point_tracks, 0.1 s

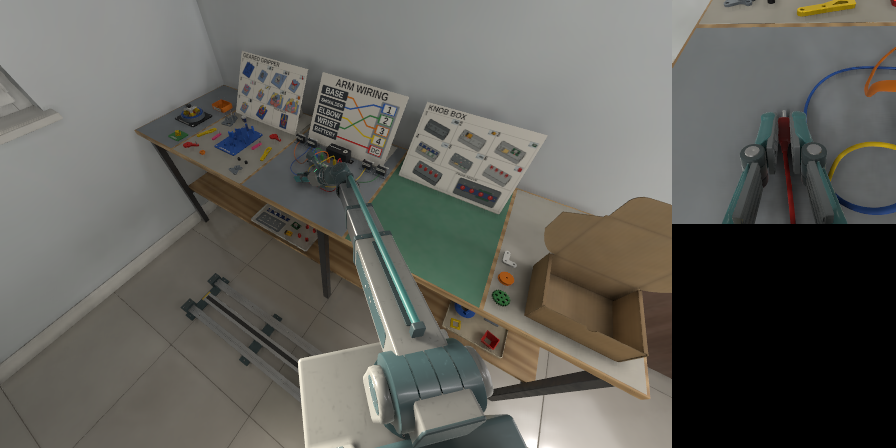R -156 -198 1081, -78 -8 62, 49 -69 53, 10. Base. Camera 1561, 0 -61 -79
0: (319.3, 175.1, 1.007)
1: (296.3, 178.3, 1.073)
2: (300.2, 174.1, 1.089)
base: (0.000, 0.000, 0.000)

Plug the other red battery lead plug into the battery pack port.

0: (319.0, 167.7, 0.973)
1: (296.9, 172.9, 1.047)
2: (299.6, 169.9, 1.058)
